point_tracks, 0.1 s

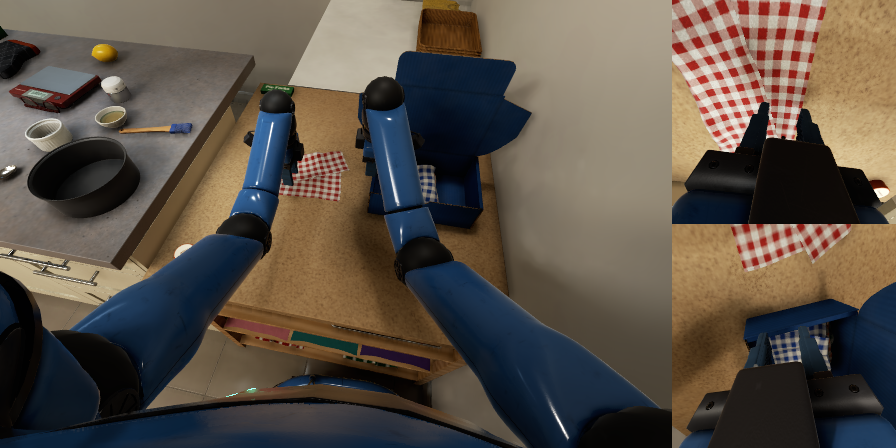R 94 -155 769, 2 37 93, 18 -91 37, 38. L -132 -141 860, 1 56 83, -20 81 -55, 38. Base. Head 7 56. Camera 691, 0 -56 -83
0: (376.3, 133.0, 0.658)
1: (369.9, 172.8, 0.759)
2: (372.8, 154.1, 0.780)
10: (283.4, 141.9, 0.760)
11: (286.7, 181.8, 0.844)
12: (292.4, 167.2, 0.876)
base: (0.000, 0.000, 0.000)
head: (0.120, 0.979)

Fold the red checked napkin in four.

0: (361.0, 133.9, 0.670)
1: (356.4, 174.2, 0.768)
2: (359.6, 156.1, 0.791)
10: (268.5, 140.9, 0.764)
11: (272.9, 180.7, 0.848)
12: (279.2, 166.3, 0.880)
